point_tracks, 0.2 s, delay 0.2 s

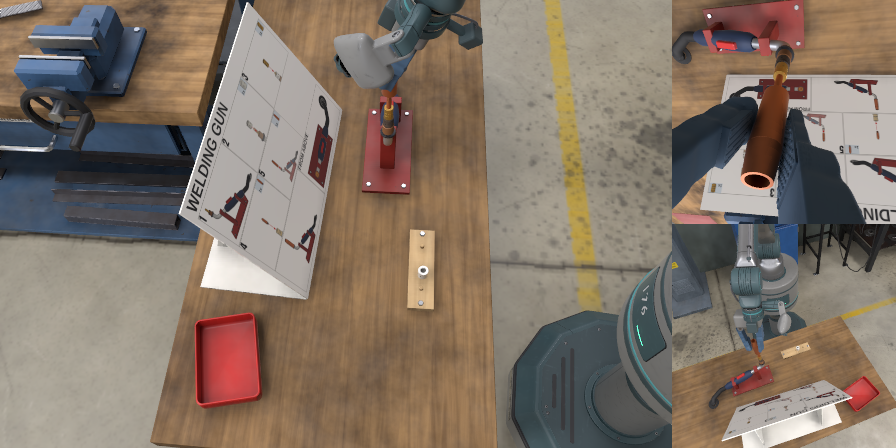R 74 -213 844, -24 34 91, -45 79 -42, 23. Base. Camera 928, -6 -49 -87
0: (415.7, 22.7, 0.735)
1: (391.6, 66.8, 0.853)
2: (379.3, 86.8, 0.835)
base: (0.000, 0.000, 0.000)

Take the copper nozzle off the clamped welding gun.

0: (414.9, 25.0, 0.731)
1: (387.5, 74.3, 0.845)
2: (381.7, 83.8, 0.836)
